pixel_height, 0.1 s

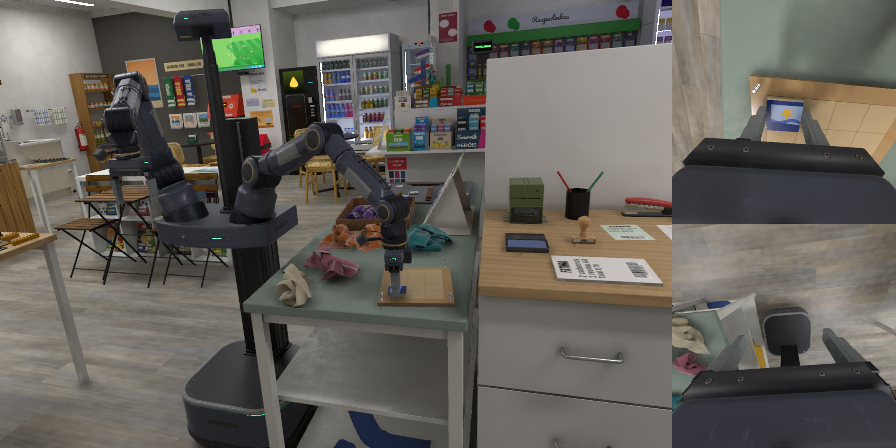R -588 270 1290, 0 100 0, -95 0 32, 110. L 123 544 1176, 0 100 0, 17 0 98, 49. Base. Camera 576, -2 28 96, 100 8 0

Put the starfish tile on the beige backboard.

R136199306500500500500 L395289026500500500494 B500500500
